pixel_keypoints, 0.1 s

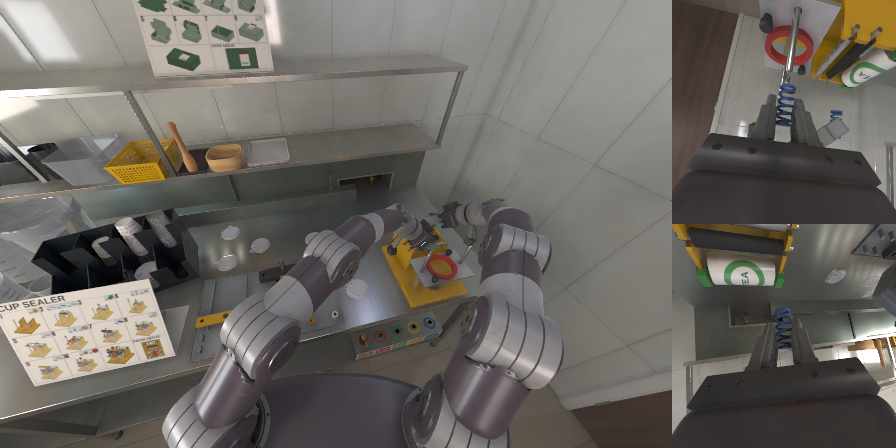R 349 -21 828, -44 6 90, -81 40 -42, 23. L 319 65 749, 72 37 59, -23 -67 70, 23. Base. Camera 886, 0 -72 -69

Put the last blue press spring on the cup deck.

R623486500594489494591491506 L579510514596524501599532523 B500500500
